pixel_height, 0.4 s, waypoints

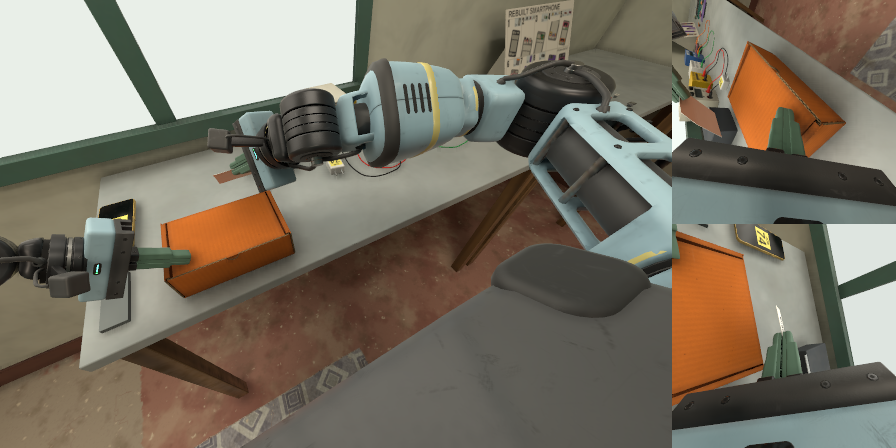R -179 280 372, -71 58 39, -31 -76 57, 0. L -269 365 232, 67 61 42, -37 77 -52, 0. Base. Camera 447, 0 76 64, 100 0 0

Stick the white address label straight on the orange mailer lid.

R218198159500500500499 L182258077499500501501 B500500500
